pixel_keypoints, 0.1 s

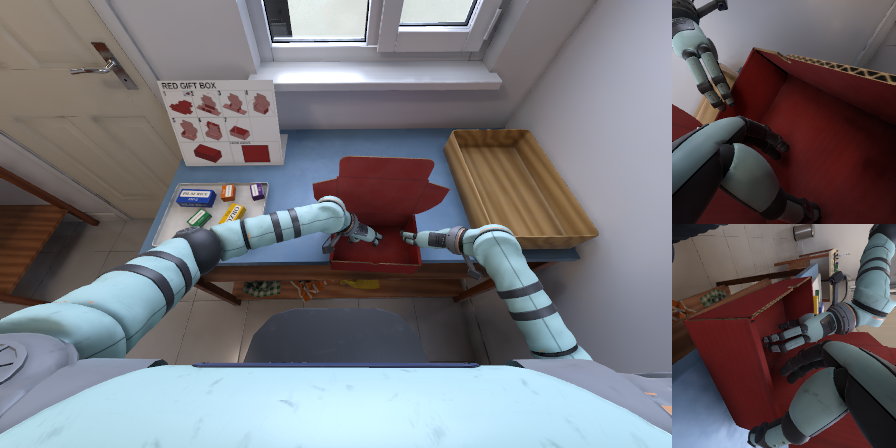R 232 36 636, 3 -10 99, -100 -5 3, 60, tips 12 3 105, 17 76 106, 4 76 105. L 84 56 699, 3 34 94, -100 -7 6, 60, tips 13 -2 105, 18 -75 106, 3 -75 105. Base. Head 0 56. Camera 1409, 0 -50 -87

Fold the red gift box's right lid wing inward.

R611523446604518460573513454t500500499i500500500m500500500 L530510517514526513535529517t501496501i501505500m500500500 B500500500
